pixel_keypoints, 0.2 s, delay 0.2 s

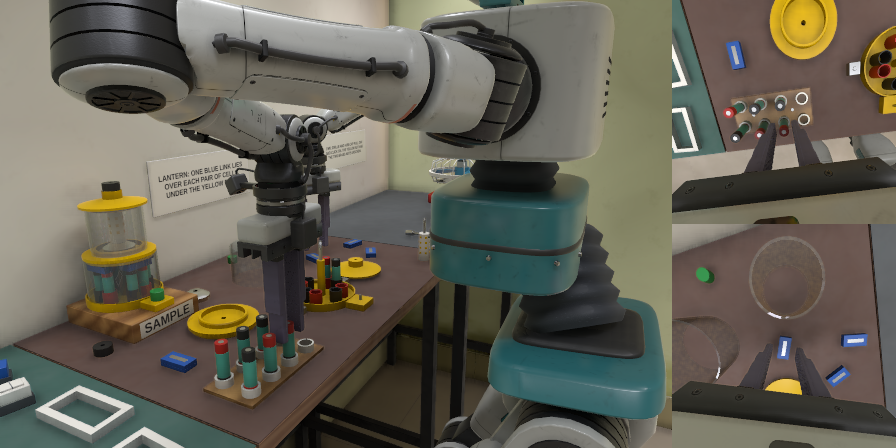R -50 43 1138, 2 97 25, 81 -17 56, 42. L -67 144 684, 2 97 24, 49 -22 84, 29. Base. Camera 367, -2 -97 -25

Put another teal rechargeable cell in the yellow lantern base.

L446534502461647502441668502 B500500500
